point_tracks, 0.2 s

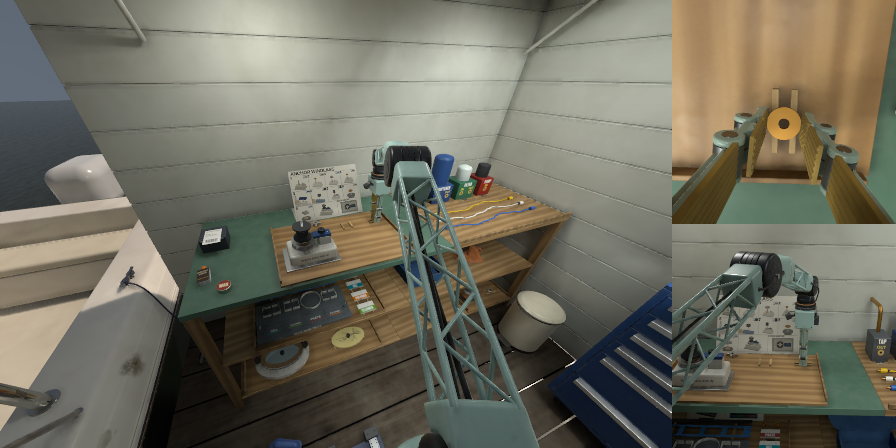R 226 -44 1295, 0 84 55, -22 -53 81, 39. Base. Camera 722, 0 -83 -55
0: (376.2, 196.8, 1.230)
1: (376.0, 218.1, 1.272)
2: (372.3, 212.9, 1.319)
base: (0.000, 0.000, 0.000)

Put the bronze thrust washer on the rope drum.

0: (376.2, 196.8, 1.230)
1: (375.6, 217.5, 1.277)
2: (372.7, 213.4, 1.315)
